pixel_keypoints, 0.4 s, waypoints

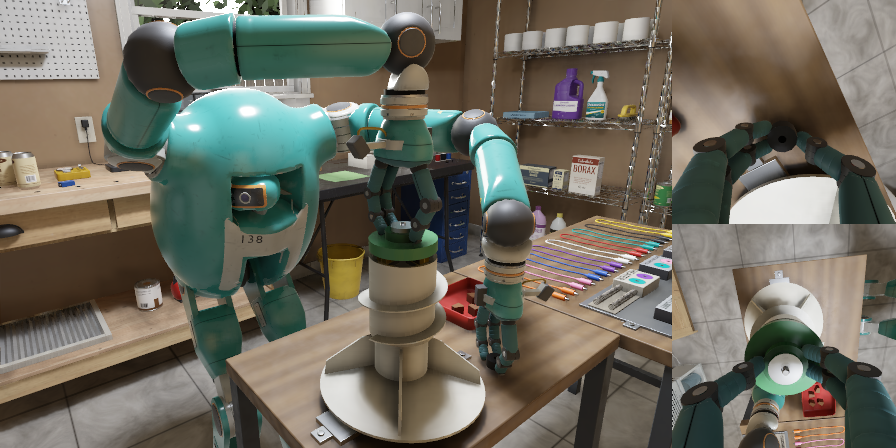R 90 4 616, 2 95 30, -56 -23 80, 39, tips 0 -28 145, 12 27 146, -12 29 146. L 265 222 740, 3 95 30, 5 30 -95, 23, tips 0 20 145, 12 -21 146, -12 -19 146. Base. Camera 459, -3 -96 -29

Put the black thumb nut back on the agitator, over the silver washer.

R566382504575518514554506494t500525491i500484496m500478493 L668553479667662489657649470t500493498i500505499m500506498 B500500500
